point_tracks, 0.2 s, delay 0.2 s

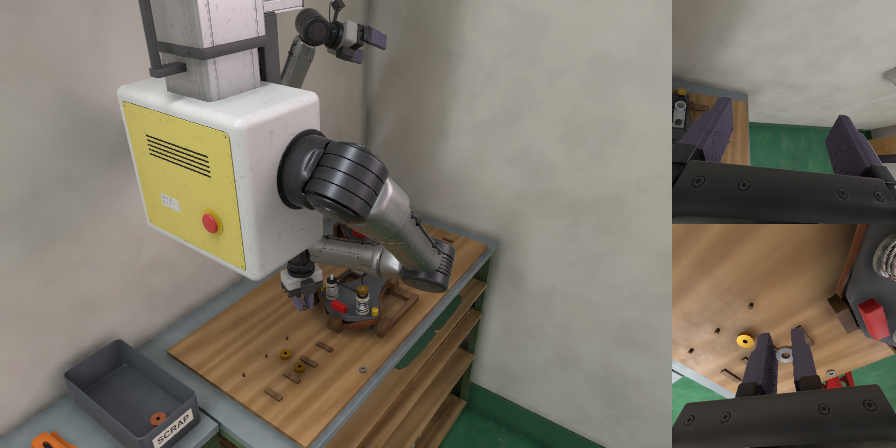R -86 204 1320, 1 86 51, 89 -25 39, 18. L 88 -460 1331, 84 13 53, 54 -8 -84, 94. Base. Camera 972, -1 -86 -51
0: (299.9, 263.8, 1.258)
1: (295.5, 303.7, 1.312)
2: (308.7, 299.2, 1.327)
10: (329.9, 33.2, 1.268)
11: (381.9, 39.5, 1.284)
12: (356.1, 55.8, 1.379)
base: (0.000, 0.000, 0.000)

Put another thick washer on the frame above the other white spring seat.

0: (310.9, 240.6, 1.273)
1: (308.4, 281.5, 1.325)
2: (316.6, 276.6, 1.343)
10: (329.9, 33.1, 1.268)
11: (381.9, 39.5, 1.284)
12: (356.1, 55.7, 1.379)
